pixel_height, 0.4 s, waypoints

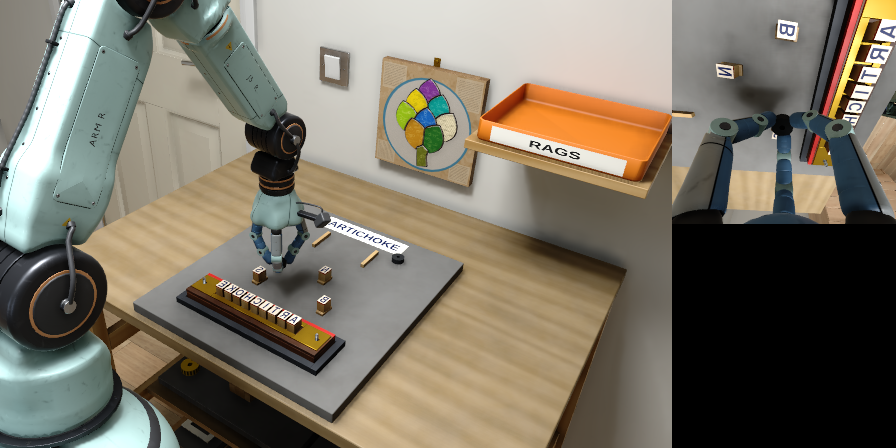R -81 643 900, 1 100 1, -86 1 -52, 19, tips 0 -19 146, 14 8 145, -15 9 146. Base. Camera 739, 2 53 85, 100 -4 0

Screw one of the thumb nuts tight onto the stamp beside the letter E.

R231257106500467500486t500514494i485490491m515490491 B500500500
